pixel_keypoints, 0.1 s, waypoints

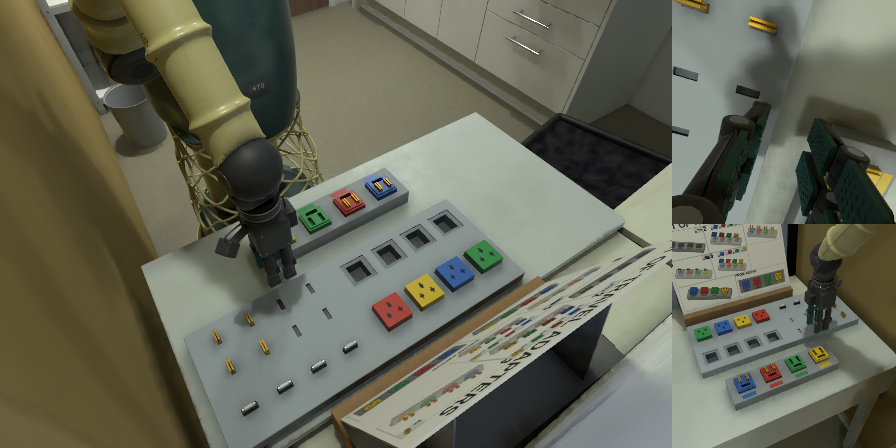R -106 71 743, 3 63 78, -53 -65 55, 34. Camera 705, -4 -63 -77

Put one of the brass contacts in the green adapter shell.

R382571434407649440394612443
